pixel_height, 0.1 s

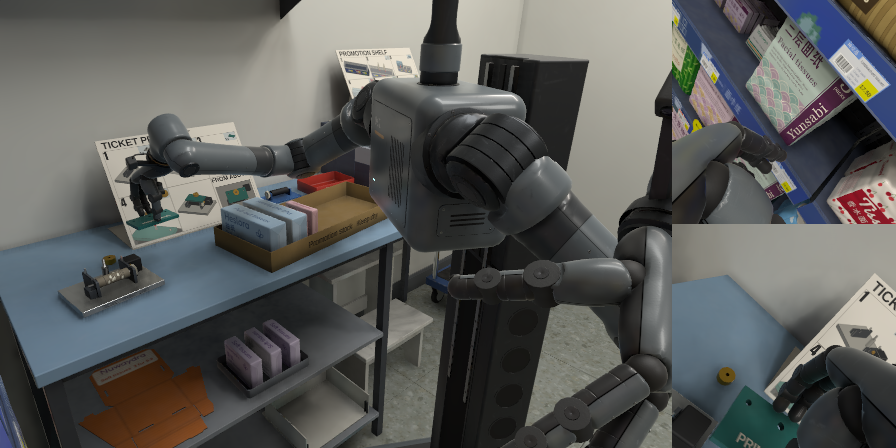R -435 398 1011, 0 100 1, -76 -1 65, 38, tips 16 19 124, 26 72 125, 6 74 125, -14 43 57. L 98 193 232, -91 40 11, -7 -41 91, 96, tips 17 13 122, 29 -106 123, 6 -107 125, -18 -107 121. Camera 542, 0 39 92, 100 0 0

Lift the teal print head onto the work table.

R164225095500500499485t502517497i500493499m500491498r500500500 L489364349500500500500
